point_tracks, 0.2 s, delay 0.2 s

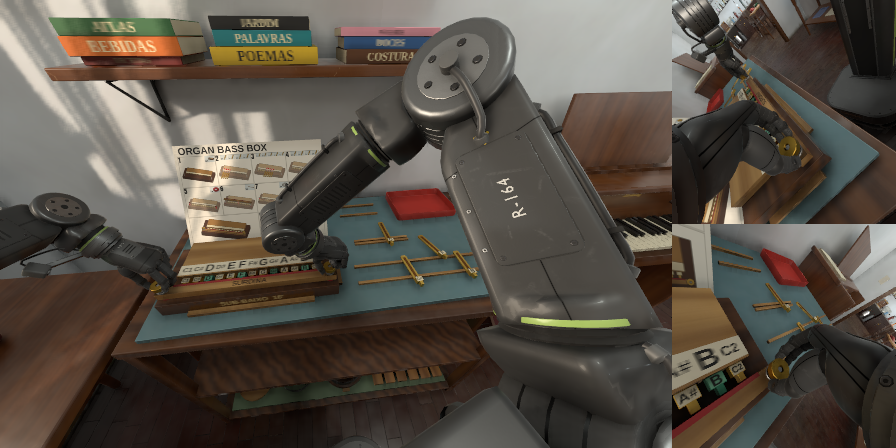R -15 101 532, 0 77 64, 84 -34 41, 25, tips 12 20 105, 21 57 106, 6 57 106, -8 34 55, -17 33 50. L -390 134 490, 0 77 64, -100 -1 1, 27, tips 13 -18 105, 20 -57 106, 5 -57 106, -8 -34 55, -18 -33 50. Base. Head -24 40. Camera 519, 0 -76 -64
0: (327.7, 227.1, 0.456)
1: (320.7, 269.3, 0.523)
2: (336.7, 261.4, 0.542)
3: (0.012, 0.020, 0.105)
4: (0.021, 0.057, 0.106)
5: (0.006, 0.057, 0.106)
6: (-0.008, 0.034, 0.055)
7: (-0.017, 0.033, 0.050)
10: (123.5, 245.8, 0.413)
11: (146.3, 284.2, 0.490)
12: (167.4, 284.5, 0.490)
13: (0.013, -0.018, 0.105)
14: (0.020, -0.057, 0.106)
15: (0.005, -0.057, 0.106)
16: (-0.008, -0.034, 0.055)
17: (-0.018, -0.033, 0.050)
base: (0.000, 0.000, 0.000)
head: (-0.418, 0.697)

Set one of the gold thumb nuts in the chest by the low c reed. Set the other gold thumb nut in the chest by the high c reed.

0: (327.9, 226.9, 0.456)
1: (324.1, 268.0, 0.526)
2: (333.3, 262.3, 0.539)
3: (0.014, 0.042, 0.097)
4: (0.019, 0.046, 0.102)
5: (0.005, 0.048, 0.102)
6: (-0.008, 0.034, 0.052)
7: (-0.018, 0.033, 0.047)
10: (122.9, 245.7, 0.412)
11: (149.2, 284.8, 0.488)
12: (163.4, 283.8, 0.490)
13: (0.014, -0.031, 0.101)
14: (0.020, -0.056, 0.105)
15: (0.005, -0.056, 0.103)
16: (-0.008, -0.034, 0.052)
17: (-0.017, -0.033, 0.047)
head: (-0.416, 0.697)
